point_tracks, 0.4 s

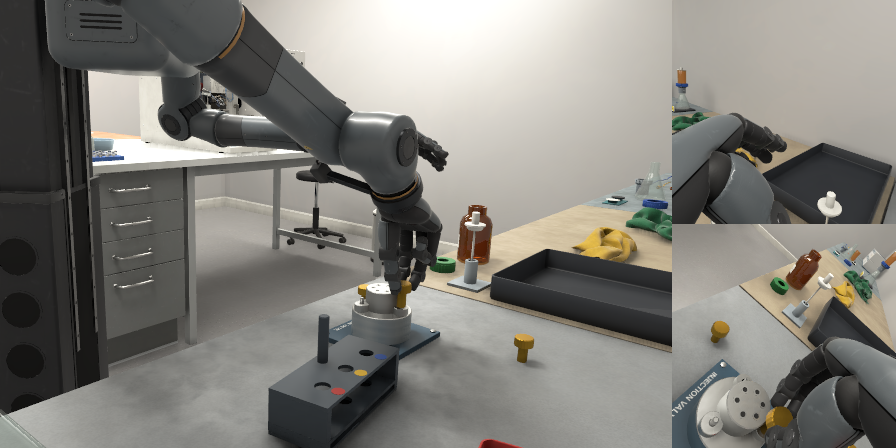R 91 78 795, -4 98 21, 57 -15 81, 16, tips 16 31 123, 25 63 124, 6 64 124, -14 43 56. L 158 -115 1131, 43 77 -47, -90 35 -25, 96, tips 17 13 122, 29 -106 123, 6 -107 125, -18 -107 121. Base. Camera 337, 4 -98 -21
0: (405.6, 194.2, 0.770)
1: (393.8, 282.3, 0.780)
2: (406.1, 276.4, 0.810)
3: (0.016, 0.031, 0.123)
4: (0.025, 0.063, 0.124)
5: (0.006, 0.064, 0.124)
6: (-0.014, 0.043, 0.056)
10: (386.3, 123.4, 1.188)
11: (389.0, 174.7, 1.117)
12: (439.9, 155.6, 1.145)
13: (0.017, 0.013, 0.122)
14: (0.029, -0.106, 0.123)
15: (0.006, -0.107, 0.125)
16: (-0.018, -0.107, 0.121)
base: (0.000, 0.000, 0.000)

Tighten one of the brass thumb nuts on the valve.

0: (405.3, 193.9, 0.773)
1: (393.3, 279.0, 0.796)
2: (407.5, 278.2, 0.801)
3: (0.019, 0.042, 0.120)
4: (0.025, 0.059, 0.123)
5: (0.006, 0.058, 0.122)
6: (-0.013, 0.043, 0.056)
10: (386.3, 123.4, 1.188)
11: (389.1, 174.7, 1.117)
12: (439.9, 155.7, 1.145)
